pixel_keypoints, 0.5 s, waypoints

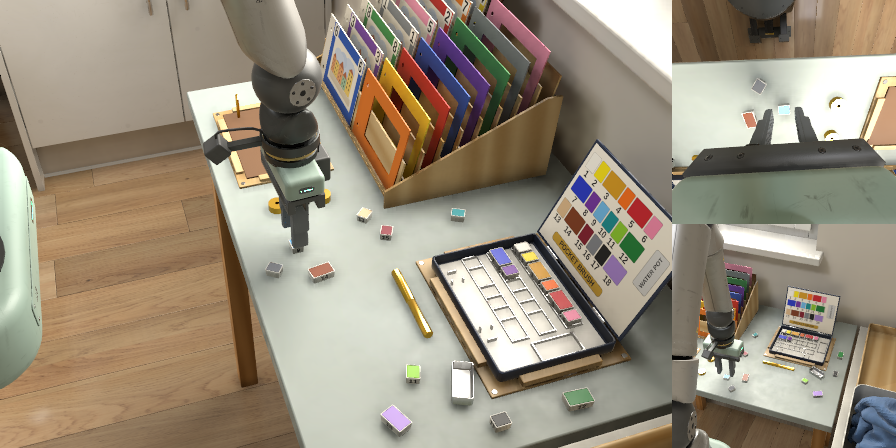R -53 5 1020, 0 74 67, -35 -63 69, 30. Base. Camera 726, 0 -74 -67

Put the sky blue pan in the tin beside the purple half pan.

R455413515464540514453503514 B500500500
